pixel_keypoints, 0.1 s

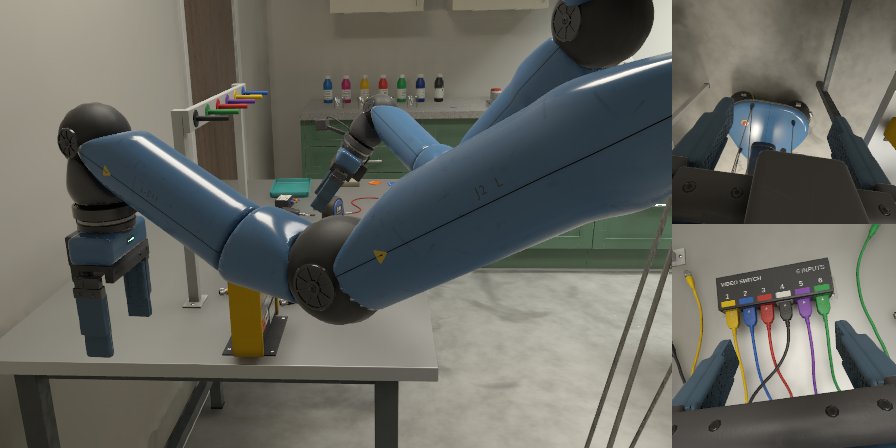R -33 -56 1407, -56 78 28, 5 -30 95, 94. L -255 120 772, 2 95 30, 14 -30 94, 94. Base. Camera 515, -2 -95 -30

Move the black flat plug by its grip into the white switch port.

R514394502482472502486451502 L273505503306619502262683503
